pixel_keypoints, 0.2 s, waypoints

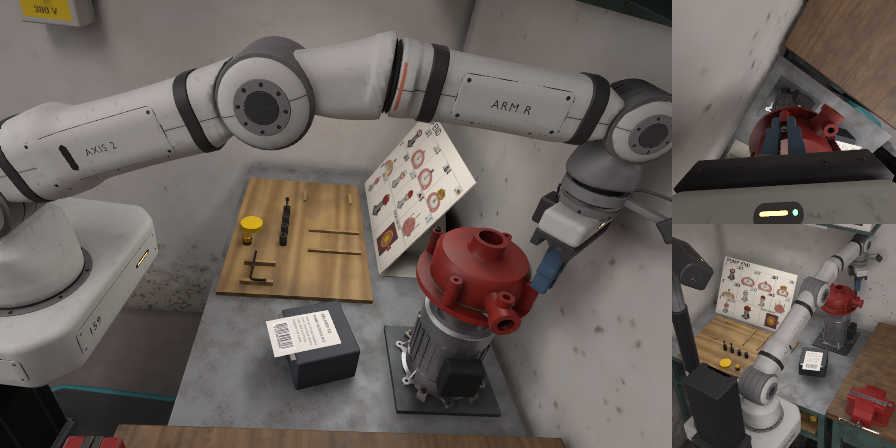R 279 75 546, -11 81 58, -77 30 -57, 8. Base. Camera 637, 11 -81 -58

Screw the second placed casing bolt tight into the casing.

R746473496711583486699585507
